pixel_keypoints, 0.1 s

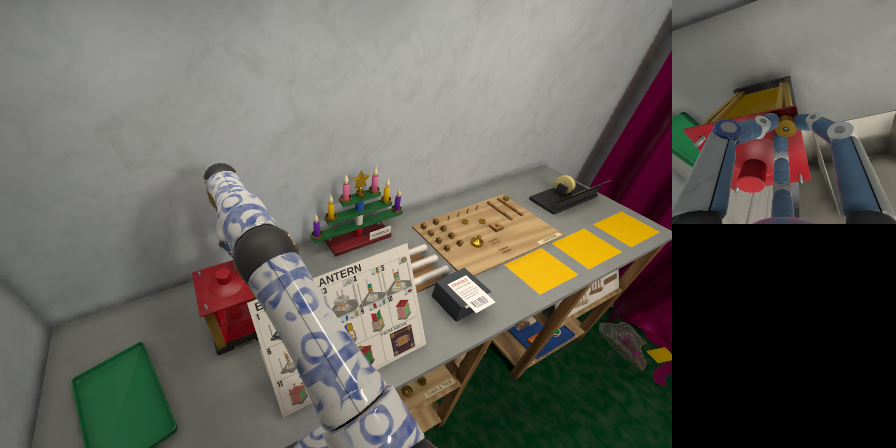R -258 93 907, 0 77 64, 95 20 -24, 18, tips 0 -15 145, 14 13 146, -16 5 146. Base. Camera 857, 0 -76 -65

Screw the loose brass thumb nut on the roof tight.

R397499498402548497410550500t500502499i497499499m502498499 B500500500
